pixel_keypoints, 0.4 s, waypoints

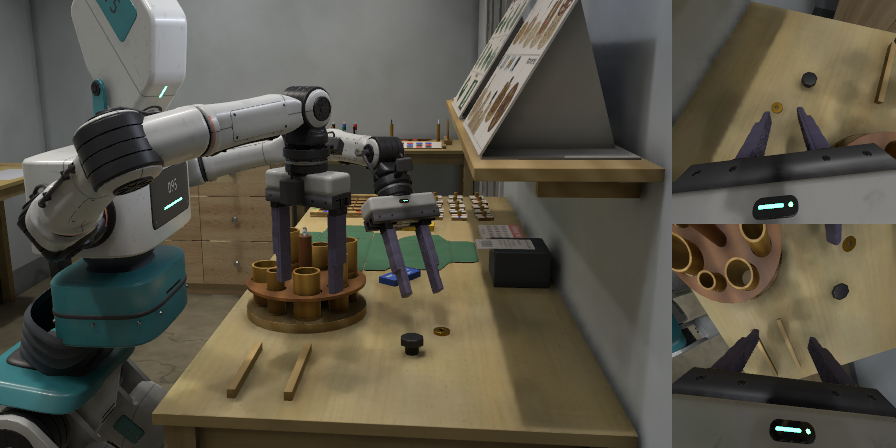R -41 84 1091, 1 98 22, 79 12 -60, 92. L 146 108 1220, 23 92 -33, -92 9 -37, 48. Base. Camera 458, -2 -97 -23

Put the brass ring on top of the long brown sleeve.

R471465500446571500501590500 L580524491582625490617617492
